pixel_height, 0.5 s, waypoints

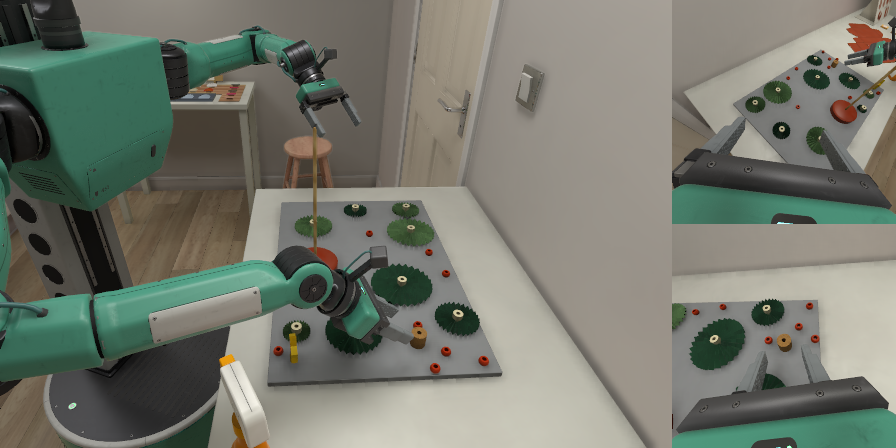R 113 518 498, 73 65 22, 29 0 -96, 50. L 16 371 1019, 51 64 -57, -75 1 -66, 110. Base. Camera 591, 1 55 84, 100 -2 0

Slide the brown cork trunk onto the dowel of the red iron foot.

R396322073500500500494 L338125220 B500500500
